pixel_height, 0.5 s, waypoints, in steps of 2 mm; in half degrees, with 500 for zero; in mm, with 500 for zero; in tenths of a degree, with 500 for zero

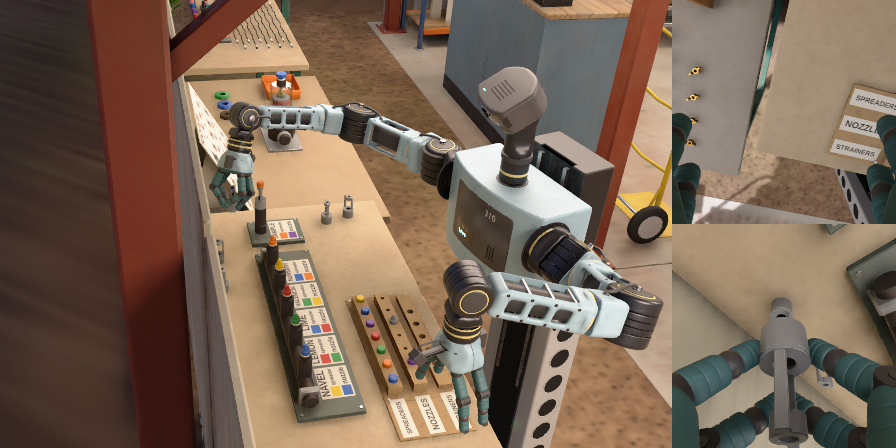R -219 1050 1722, -17 91 -38, 93 1 -37, 21, tips 19 -18 129, 19 19 130, -19 4 125, -19 -4 125. L 234 950 978, 0 100 0, -45 0 89, 112, tips 19 66 131, 19 -66 131, -19 -66 131, -19 66 131. Base. Camera 2076, 2 54 84, 100 -5 0

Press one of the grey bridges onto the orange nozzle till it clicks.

R269221524500448499485t500535477i500448451m500464463r500536463 L450394563500500500500 B500500500
